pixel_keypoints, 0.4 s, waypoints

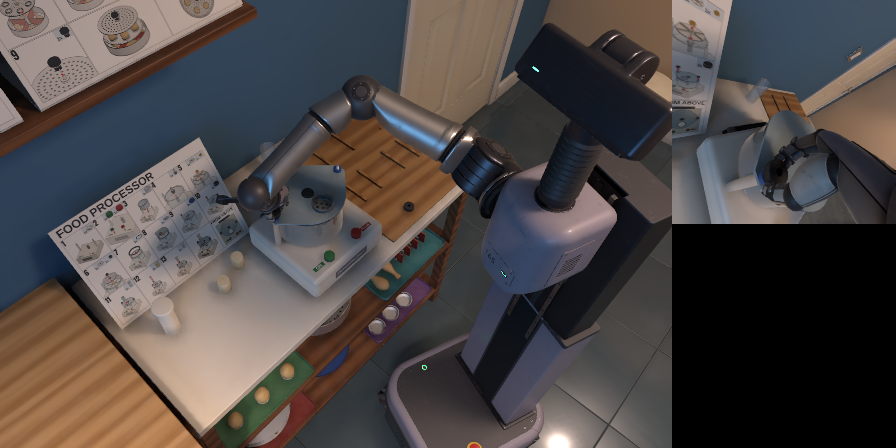R -147 -28 1327, 0 61 79, 33 -74 58, 23, tips 12 21 105, 19 56 105, 6 55 105, -9 36 47. Base. Camera 1257, 0 -61 -80

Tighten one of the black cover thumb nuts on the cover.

R434430499434486504443476495t504521494i500492498m500493498r500500500 B501500500
